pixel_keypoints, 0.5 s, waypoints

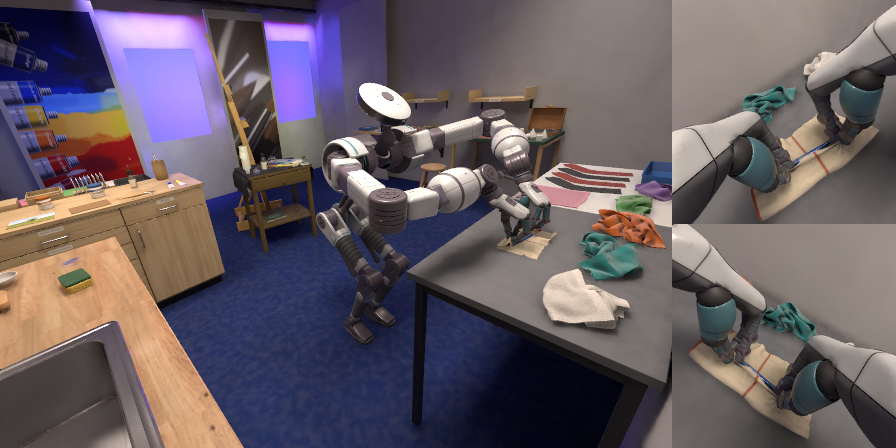R 667 41 1163, 17 86 48, 71 23 -67, 0, tips 19 51 154, 31 63 155, 6 70 152. L 765 4 1221, -3 93 36, -48 -33 81, 0, tips 19 -53 153, 31 -67 156, 6 -71 152. Base. Camera 1407, -8 -91 -41

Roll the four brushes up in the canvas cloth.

R681474489673514493679516493t504520493i498489495m500500500 L702457490690499493695501494t503483494i498516494m500500500
